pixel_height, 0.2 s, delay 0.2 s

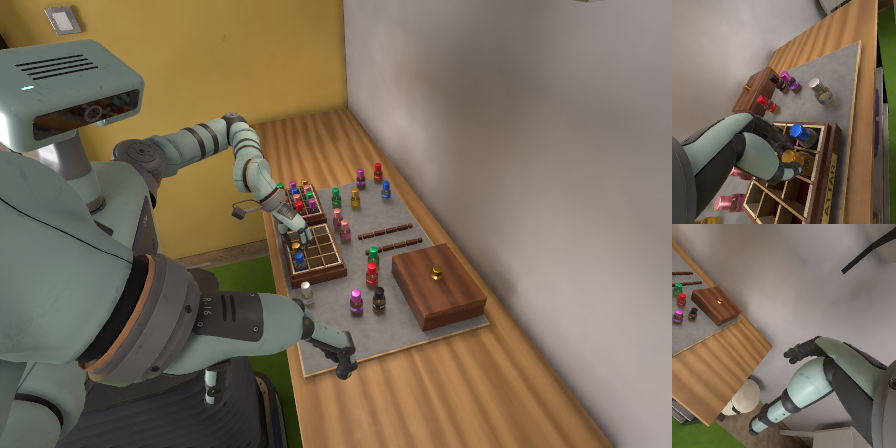R -63 266 137, 0 100 0, 96 0 27, 81, tips 13 -10 103, 18 89 104, 3 90 105. L -139 596 640, -4 100 1, -92 -4 38, 16, tips 13 -23 105, 18 -52 105, 4 -52 106. Base. Camera 685, -4 64 77, 100 7 0

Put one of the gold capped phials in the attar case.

L295245087500500500505t500504500i500497500m500497500 B500500500
